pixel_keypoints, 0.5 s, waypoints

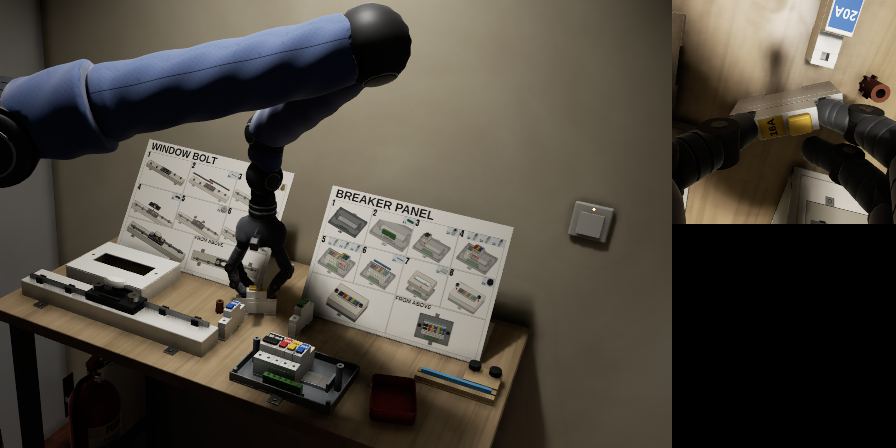R -173 140 1554, -9 91 41, -98 -15 11, 35, tips 0 -30 176, 15 31 178, -15 24 176. Base. Camera 829, 9 -91 -40

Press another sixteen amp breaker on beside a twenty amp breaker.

R425520500430594501414590499t500512497i500486496m500493499 B500500500
